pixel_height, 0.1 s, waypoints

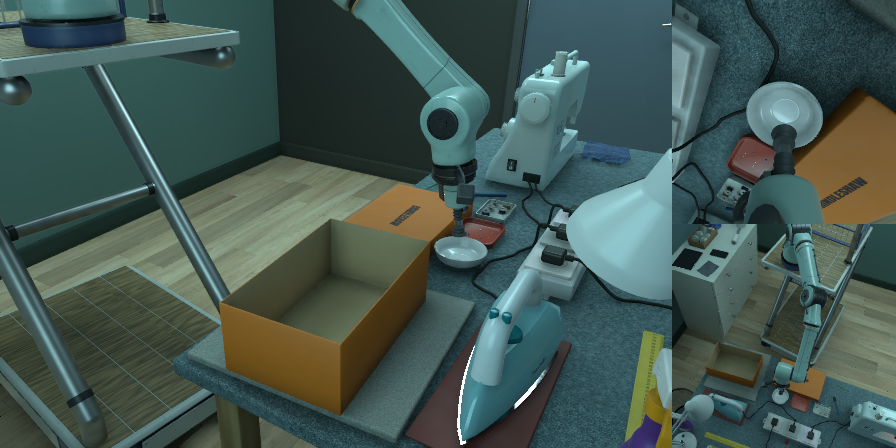R 205 423 835, 14 99 -5, -97 13 -21, 40. Camera 477, 0 44 90, 100 0 0

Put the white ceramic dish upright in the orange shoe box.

R460256012505500514500
